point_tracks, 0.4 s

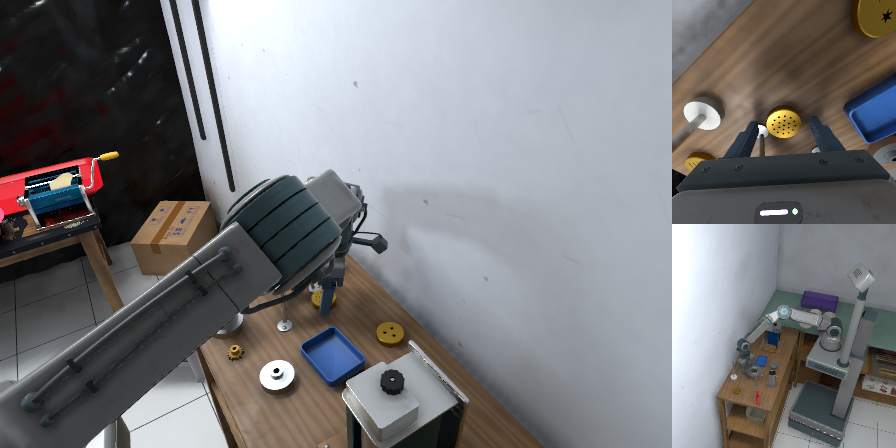R -23 142 923, -14 81 57, 3 58 -82, 74. Camera 676, -4 -81 -58
0: (331.5, 246.9, 0.855)
1: (323.3, 277.3, 0.961)
2: (323.9, 309.9, 0.885)

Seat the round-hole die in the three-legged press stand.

0: (331.5, 248.0, 0.856)
1: (323.5, 284.7, 0.947)
2: (323.8, 303.4, 0.903)
